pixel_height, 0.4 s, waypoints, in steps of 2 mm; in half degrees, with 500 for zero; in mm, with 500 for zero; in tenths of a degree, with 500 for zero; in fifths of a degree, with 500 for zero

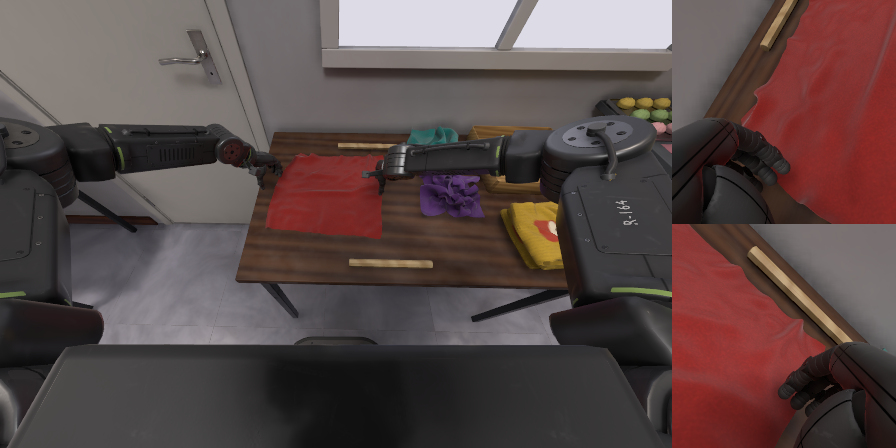R 139 542 489, 0 100 -1, 2 1 100, 58, tips 12 4 104, 17 74 105, 3 75 105, -10 75 102, -23 76 91. L -202 518 483, -5 100 -7, -54 -8 -84, 58, tips 12 -4 105, 18 -75 105, 3 -75 105, -11 -75 102, -23 -76 91. Base. Head 0 58. Camera 1333, 0 85 53, 100 0 0

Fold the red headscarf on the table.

R375182396500506500500t500500500i500500500m500500500r500500500l500500500 L281172404509459496501i500500500m500499500r500500500l499500500 E500500
